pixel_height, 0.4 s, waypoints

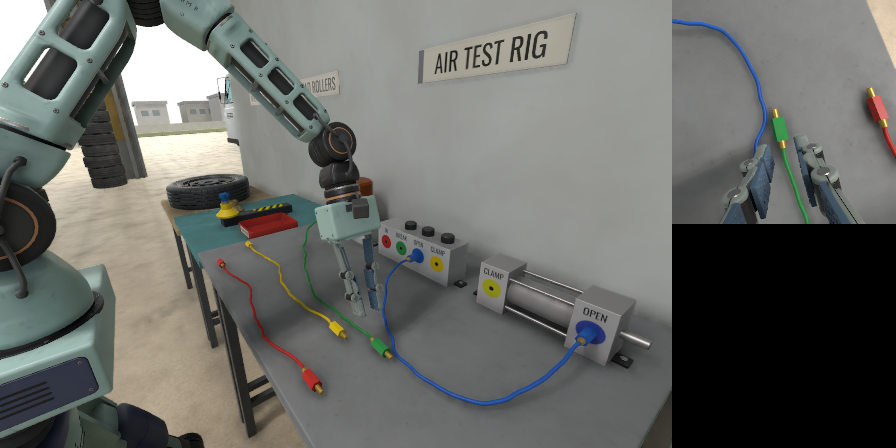R 39 319 470, 17 94 -28, -85 0 -52, 25. Base. Camera 409, -2 34 94, 100 5 0

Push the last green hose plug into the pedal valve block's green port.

R356298071500502500499 B500500500
